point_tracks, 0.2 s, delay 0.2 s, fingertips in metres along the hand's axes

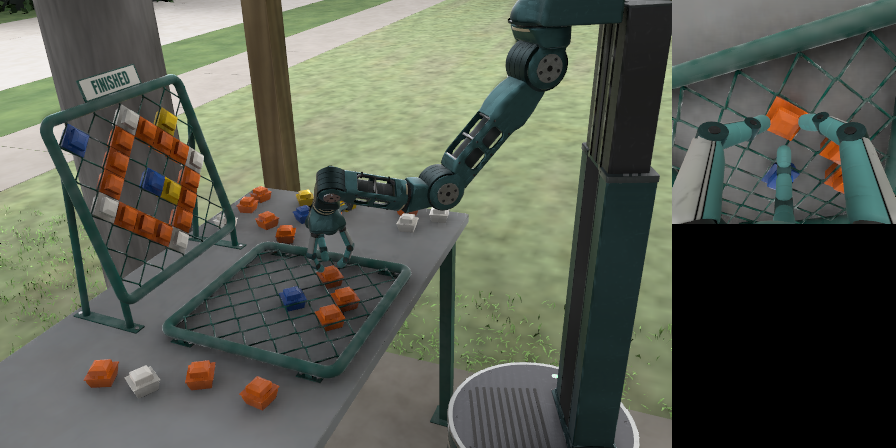R -18 93 1521, 7 90 43, 33 39 -86, 40, tips 0 -27 151, 25 14 152, -25 15 152. Base. Camera 803, -7 -90 -43
0: (324.0, 216.8, 1.469)
1: (324.0, 255.4, 1.547)
2: (331.7, 266.2, 1.495)
3 thumb: (0.000, -0.027, 0.151)
4 index: (0.025, 0.014, 0.152)
5 middle: (-0.025, 0.015, 0.152)
base: (0.000, 0.000, 0.000)

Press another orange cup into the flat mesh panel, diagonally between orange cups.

0: (324.0, 196.4, 1.531)
1: (322.9, 232.8, 1.618)
2: (333.0, 245.9, 1.548)
3 thumb: (0.000, -0.039, 0.152)
4 index: (0.034, 0.019, 0.152)
5 middle: (-0.034, 0.020, 0.152)
